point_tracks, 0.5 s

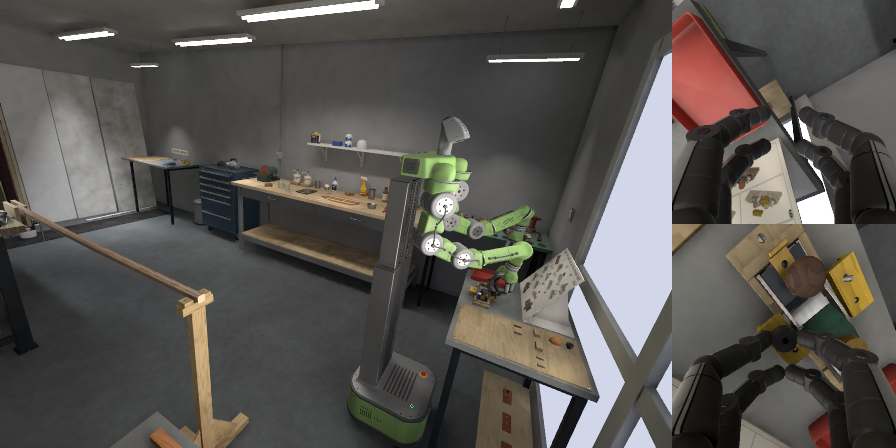R 794 336 1466, -19 85 49, -37 -52 77, 19, tips 18 -17 147, 18 18 147, -18 8 144, -18 -7 143. L 1026 178 1727, -9 94 32, 88 -7 46, 26, tips 18 21 146, 18 -21 147, -18 -21 147, -18 21 147. Base. Camera 766, 8 -94 -32
0: (507.0, 272.2, 1.408)
1: (498.7, 293.7, 1.452)
2: (492.5, 288.2, 1.481)
3: (0.018, -0.017, 0.147)
4: (0.018, 0.018, 0.147)
5: (-0.018, 0.008, 0.144)
6: (-0.018, -0.007, 0.143)
10: (516.9, 234.4, 1.689)
11: (513.5, 253.2, 1.737)
12: (508.7, 254.1, 1.716)
13: (0.018, 0.021, 0.146)
14: (0.018, -0.021, 0.147)
15: (-0.018, -0.021, 0.147)
16: (-0.018, 0.021, 0.147)
base: (0.000, 0.000, 0.000)

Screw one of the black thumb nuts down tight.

0: (506.9, 272.3, 1.409)
1: (496.2, 293.9, 1.443)
2: (497.0, 292.2, 1.461)
3: (0.019, -0.009, 0.144)
4: (0.018, 0.008, 0.143)
5: (-0.018, 0.007, 0.143)
10: (516.9, 234.4, 1.689)
11: (513.4, 253.1, 1.737)
12: (508.7, 254.1, 1.716)
